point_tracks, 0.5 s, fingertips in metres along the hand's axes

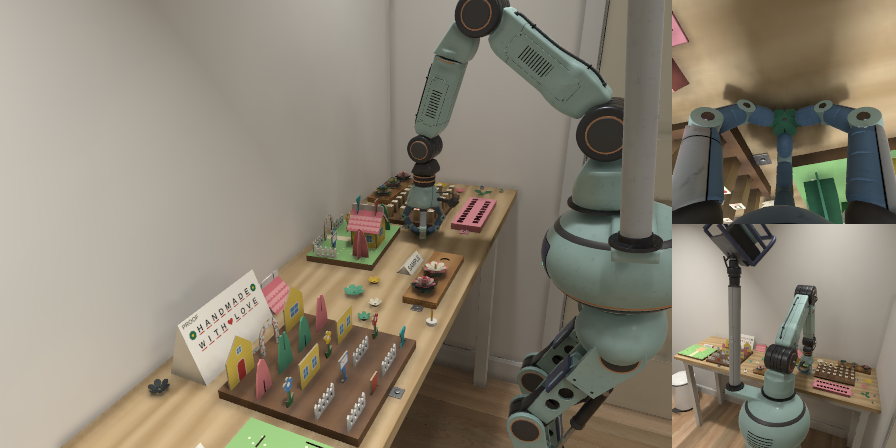R 244 29 1451, 4 92 39, -93 18 -31, 26, tips 0 -20 133, 18 11 133, -18 11 133. Base. Camera 616, -5 -92 -39
0: (422.9, 193.2, 1.403)
1: (429.1, 231.9, 1.458)
2: (414.7, 234.9, 1.444)
3 thumb: (0.000, -0.020, 0.133)
4 index: (0.018, 0.011, 0.133)
5 middle: (-0.018, 0.011, 0.133)
base: (0.000, 0.000, 0.000)

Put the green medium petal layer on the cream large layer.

0: (423.1, 188.5, 1.383)
1: (429.0, 228.1, 1.437)
2: (415.3, 231.0, 1.423)
3 thumb: (0.000, -0.022, 0.132)
4 index: (0.016, 0.009, 0.131)
5 middle: (-0.016, 0.010, 0.132)
